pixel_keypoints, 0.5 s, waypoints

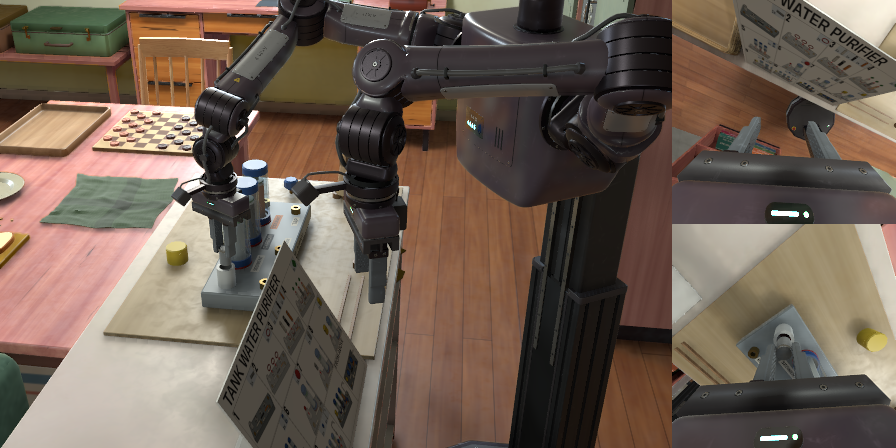R -216 46 1544, 1 88 48, -79 -29 54, 22. L 45 73 1070, 0 87 49, -21 -48 85, 66. Base. Camera 922, 0 -87 -49

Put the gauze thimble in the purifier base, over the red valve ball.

R382458501394544503381536501 L533461500 B500500500
